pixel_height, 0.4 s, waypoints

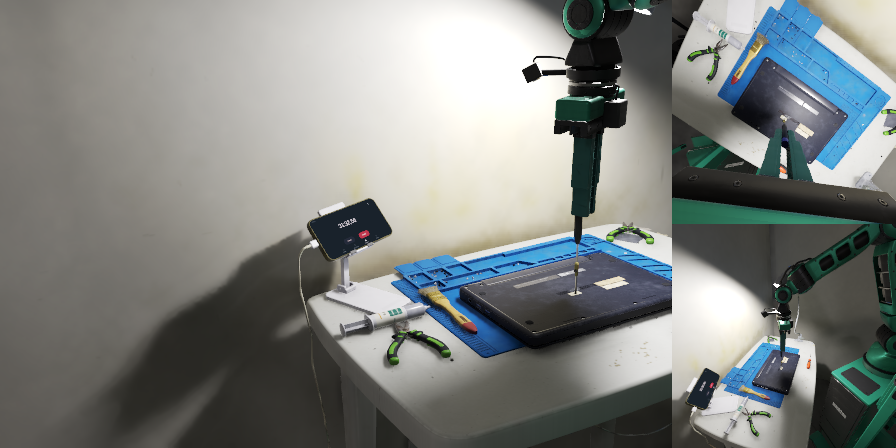R 345 291 879, -2 100 2, 68 0 73, 9. Camera 460, -3 31 95, 100 8 0

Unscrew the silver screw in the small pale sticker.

R584212158500494500491
